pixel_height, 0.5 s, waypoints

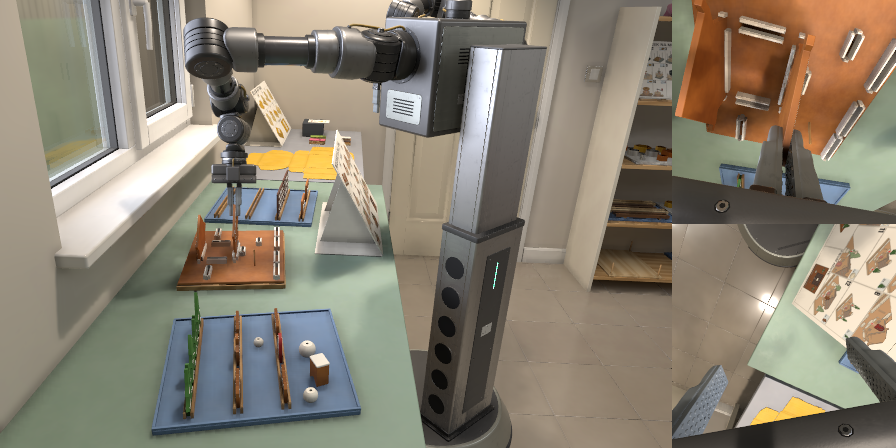R 187 291 1733, 0 100 0, -77 0 -63, 110. L -247 492 1258, 3 94 -34, 99 0 11, 5. Base. Camera 636, 1 38 92, 100 -3 0

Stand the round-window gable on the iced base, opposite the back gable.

R389106345 L233214134501501499495 B500500500
